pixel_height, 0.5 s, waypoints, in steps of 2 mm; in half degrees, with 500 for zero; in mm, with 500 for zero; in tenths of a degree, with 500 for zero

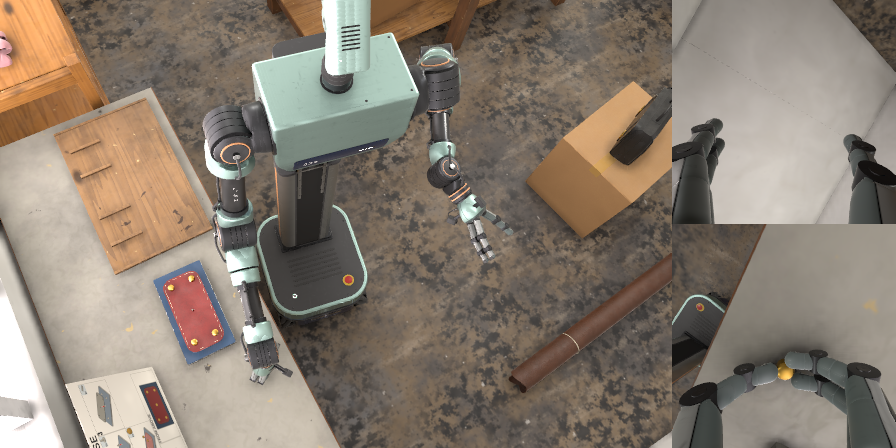R -86 1675 214, 0 100 0, -45 0 -89, 9, tips 0 -14 130, 12 9 130, -12 14 131. L 523 1368 496, 63 23 -74, 61 45 65, 126, tips 0 75 145, 12 -74 147, -12 -74 147. Base. Camera 2539, 6 93 36, 100 -7 0

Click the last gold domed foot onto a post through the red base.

R266364432500500500491t500506497i500498499m500493497 L497242585501500500500 B500500500
